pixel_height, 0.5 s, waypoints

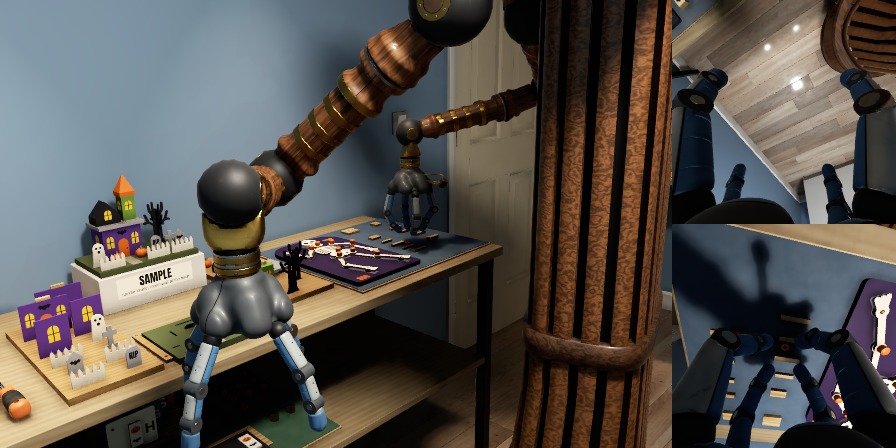R 204 488 1760, 0 100 0, -99 0 -13, 50, tips 0 -35 179, 34 0 179, 0 34 178, -34 0 179. L -135 432 730, 0 100 0, 53 0 85, 195, tips 0 110 179, 110 0 179, 0 -110 179, -110 0 179. Base. Camera 559, -1 26 97, 100 4 0

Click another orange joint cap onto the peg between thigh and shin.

R410226067500479500520t500490500i510500500m500510500r490500500 L249396127500500500500 B500499500
